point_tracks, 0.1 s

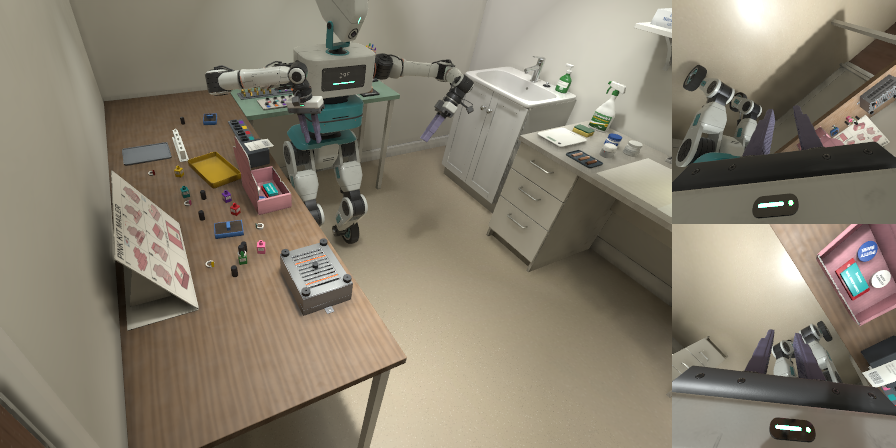R -89 -330 1520, 16 74 65, -93 -11 35, 36. L 381 -369 1673, -55 79 27, 0 33 -95, 36. Base. Camera 953, 5 -77 -64
0: (305.6, 109.3, 1.442)
1: (318.7, 138.2, 1.510)
2: (305.6, 137.8, 1.530)
10: (441.7, 112.6, 1.641)
11: (425.6, 137.6, 1.647)
12: (422.7, 136.1, 1.700)
base: (0.000, 0.000, 0.000)

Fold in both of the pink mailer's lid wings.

0: (305.7, 109.6, 1.441)
1: (318.8, 138.5, 1.510)
2: (305.7, 138.1, 1.529)
10: (441.9, 112.8, 1.640)
11: (425.7, 137.8, 1.646)
12: (422.9, 136.2, 1.699)
base: (0.046, 0.000, 0.000)
